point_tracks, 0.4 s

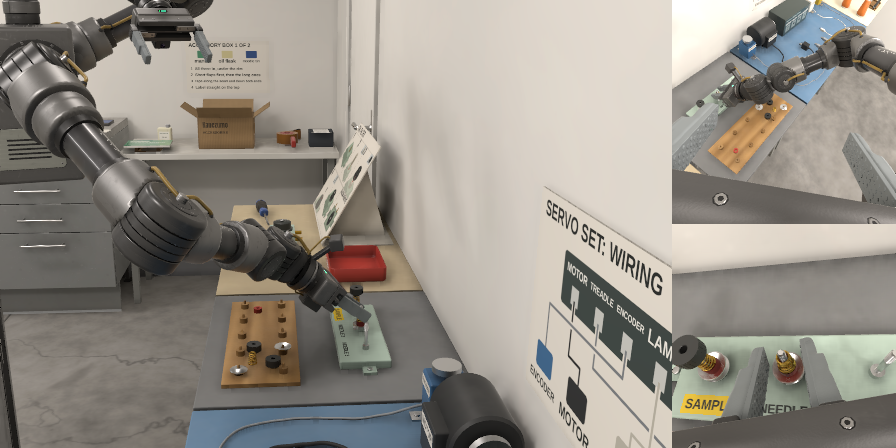R 45 164 1340, 74 54 40, 30 27 -92, 29. L -302 -322 1367, 42 75 -50, -85 14 -51, 110. Camera 1389, 1 -96 -28
0: (310.6, 277.7, 1.292)
1: (354.7, 305.4, 1.362)
2: (363.3, 315.4, 1.318)
10: (157.9, 16.4, 1.427)
11: (143.2, 55.3, 1.334)
12: (208.7, 54.0, 1.400)

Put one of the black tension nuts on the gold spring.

0: (300.2, 271.1, 1.283)
1: (344.1, 301.0, 1.353)
2: (352.6, 310.5, 1.308)
